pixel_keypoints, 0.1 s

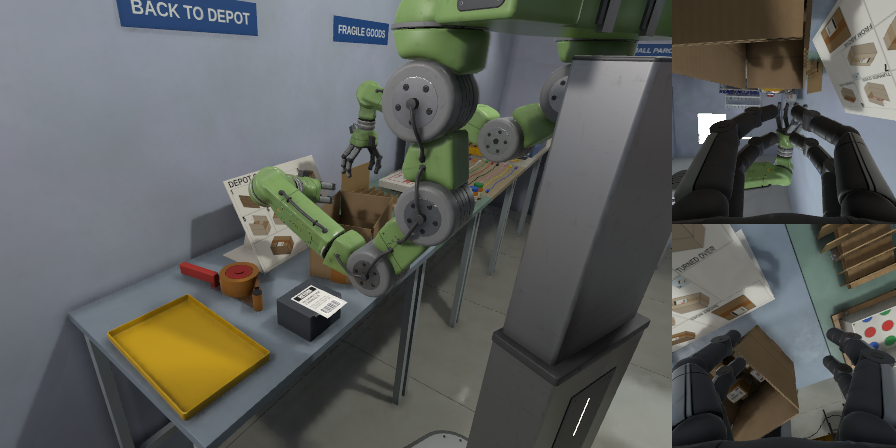R 85 -189 1309, -9 86 50, 86 -19 47, 96, tips 19 -56 147, 18 56 147, -18 56 147, -18 -56 146. L -34 -93 1059, 46 -4 89, -87 -22 44, 13, tips 18 15 147, 18 -14 147, -18 -14 146, -18 14 147. Base. Camera 614, 3 -91 -41

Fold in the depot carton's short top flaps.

R527369500508421498537416502t500500500i500500500m500500500r500500500 L464447499481448501493451497i500500500m500500500r500500500 B475483528
